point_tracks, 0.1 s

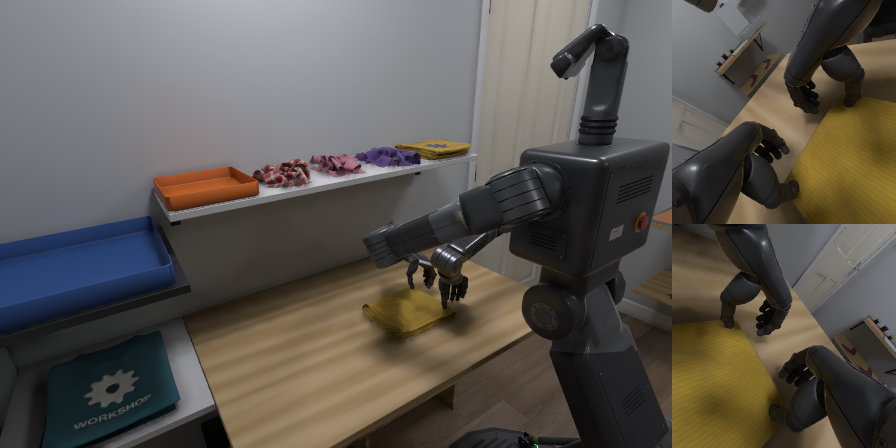R 357 248 1206, 5 93 35, 48 -33 81, 39, tips 15 20 124, 21 74 125, 4 74 125, -13 75 122, -27 77 109. L 295 213 1307, 4 94 35, -99 8 -10, 40, tips 15 -19 124, 21 -74 126, 4 -74 125, -13 -75 122, -27 -77 109. Base. Camera 1493, -5 -94 -35
0: (447.9, 266.5, 1.164)
1: (443.6, 304.5, 1.182)
2: (448.0, 295.3, 1.230)
3: (0.015, 0.020, 0.124)
4: (0.021, 0.074, 0.125)
5: (0.004, 0.074, 0.125)
6: (-0.013, 0.075, 0.122)
7: (-0.027, 0.077, 0.109)
10: (420.7, 252.7, 1.266)
11: (411.1, 284.8, 1.304)
12: (427.8, 283.1, 1.311)
13: (0.015, -0.019, 0.124)
14: (0.021, -0.074, 0.126)
15: (0.004, -0.074, 0.125)
16: (-0.013, -0.075, 0.122)
17: (-0.027, -0.077, 0.109)
base: (0.000, 0.000, 0.000)

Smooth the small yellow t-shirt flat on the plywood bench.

0: (447.9, 268.0, 1.166)
1: (443.5, 305.9, 1.184)
2: (448.0, 296.6, 1.232)
10: (420.5, 254.2, 1.269)
11: (410.9, 286.2, 1.307)
12: (427.6, 284.5, 1.314)
14: (0.021, -0.074, 0.125)
15: (0.004, -0.075, 0.125)
